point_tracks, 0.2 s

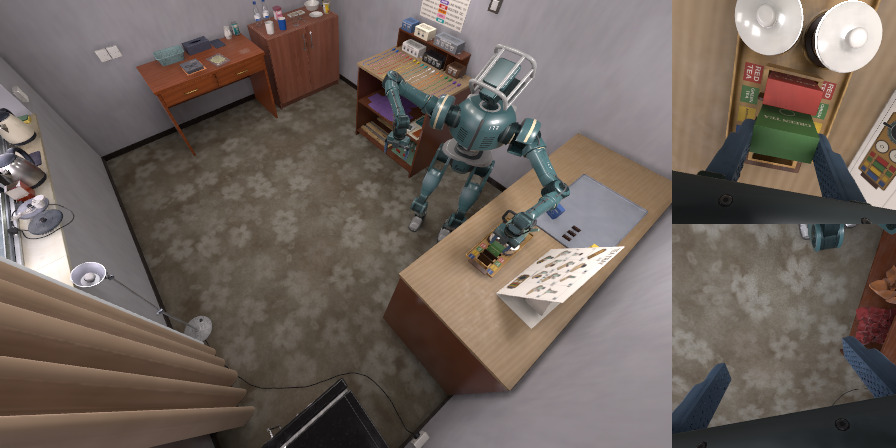R 336 -395 1549, 3 54 84, 86 42 -30, 110. L 775 105 1314, 2 55 83, 62 65 -44, 55. Base. Camera 1298, -3 -54 -84
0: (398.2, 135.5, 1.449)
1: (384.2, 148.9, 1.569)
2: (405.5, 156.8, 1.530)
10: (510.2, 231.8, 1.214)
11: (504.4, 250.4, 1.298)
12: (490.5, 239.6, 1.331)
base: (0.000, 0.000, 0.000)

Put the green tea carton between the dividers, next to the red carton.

0: (398.2, 135.4, 1.448)
1: (384.2, 148.8, 1.568)
2: (405.5, 156.7, 1.529)
10: (507.5, 234.5, 1.234)
11: (501.5, 252.3, 1.319)
12: (488.8, 242.4, 1.350)
